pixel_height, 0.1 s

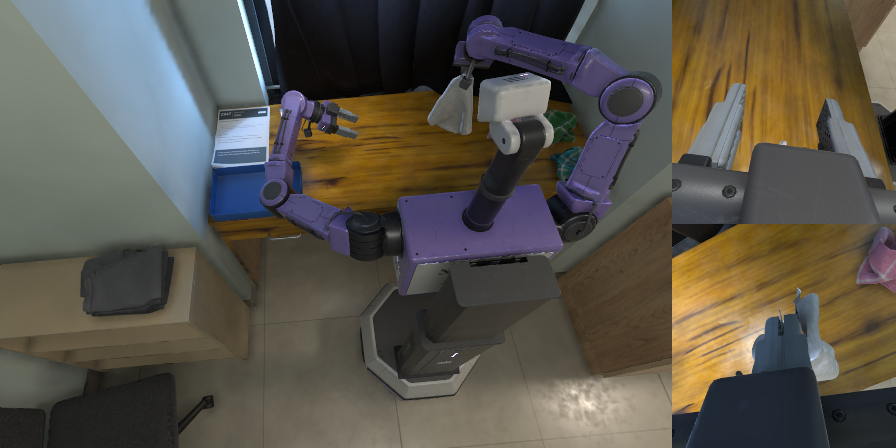R 345 794 931, 9 85 52, 98 0 -18, 2. L 17 993 899, 88 47 -4, -5 1 -100, 60. Base. Camera 1179, -4 88 47, 100 4 0

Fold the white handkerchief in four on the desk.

R466065393521500496501 L353126186500500500500 B500500500
